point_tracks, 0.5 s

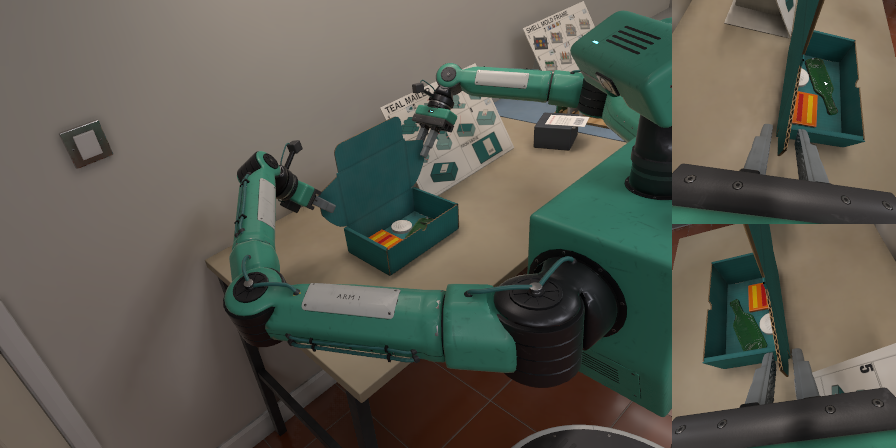R 230 -197 1365, -38 92 6, -62 -30 73, 19. L -26 -45 1211, 67 31 68, 61 30 -74, 27. Base. Camera 1543, -17 -83 -53
0: (436.9, 109.2, 1.358)
1: (425.1, 151.9, 1.351)
2: (414.3, 149.1, 1.380)
10: (288.0, 186.7, 1.130)
11: (330.1, 207.2, 1.194)
12: (318.7, 201.9, 1.228)
base: (0.000, 0.000, 0.000)

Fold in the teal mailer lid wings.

0: (437.6, 109.5, 1.357)
1: (422.6, 151.5, 1.357)
2: (417.0, 150.0, 1.372)
10: (288.5, 187.3, 1.129)
11: (327.0, 206.0, 1.204)
12: (322.0, 203.8, 1.218)
